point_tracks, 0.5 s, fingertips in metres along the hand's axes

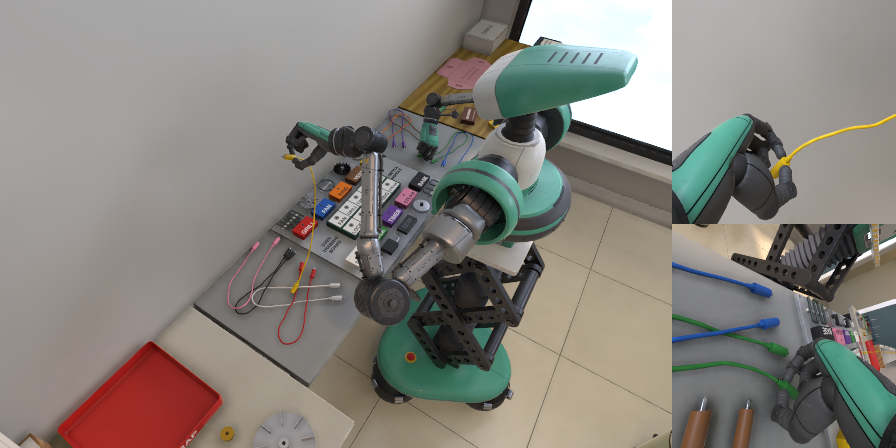R 346 -268 1742, -34 66 67, 14 74 -65, 2, tips 18 35 106, 19 59 107, 6 45 62, -10 43 56, -22 42 51. L -109 -152 1021, -77 53 36, 37 83 -42, 2, tips 18 -35 106, 19 -58 108, 7 -45 63, -10 -43 56, -22 -42 51. Base. Camera 1942, 0 -67 -75
0: (436.0, 132.3, 1.661)
1: (420.4, 154.4, 1.749)
2: (421.9, 158.0, 1.734)
3 thumb: (0.018, 0.035, 0.106)
4 index: (0.019, 0.059, 0.107)
5 middle: (0.006, 0.045, 0.062)
6 ring: (-0.010, 0.043, 0.056)
7 little: (-0.022, 0.042, 0.051)
10: (327.3, 127.4, 0.978)
11: (290.0, 162.0, 1.017)
12: (287.0, 154.9, 1.026)
13 thumb: (0.018, -0.035, 0.106)
14 index: (0.019, -0.058, 0.108)
15 middle: (0.007, -0.045, 0.063)
16 ring: (-0.010, -0.043, 0.056)
17 little: (-0.022, -0.042, 0.051)
base: (0.000, 0.000, 0.000)

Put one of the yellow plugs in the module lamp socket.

0: (436.0, 132.3, 1.661)
1: (420.5, 154.6, 1.748)
2: (421.8, 157.8, 1.735)
3 thumb: (0.018, 0.039, 0.104)
4 index: (0.019, 0.055, 0.105)
5 middle: (0.006, 0.045, 0.063)
6 ring: (-0.010, 0.043, 0.055)
7 little: (-0.021, 0.041, 0.051)
10: (340.3, 124.5, 1.049)
11: (317.1, 159.9, 1.123)
12: (313.8, 153.7, 1.130)
13 thumb: (0.019, -0.046, 0.101)
14 index: (0.021, -0.048, 0.102)
15 middle: (0.007, -0.044, 0.063)
16 ring: (-0.010, -0.042, 0.056)
17 little: (-0.021, -0.041, 0.052)
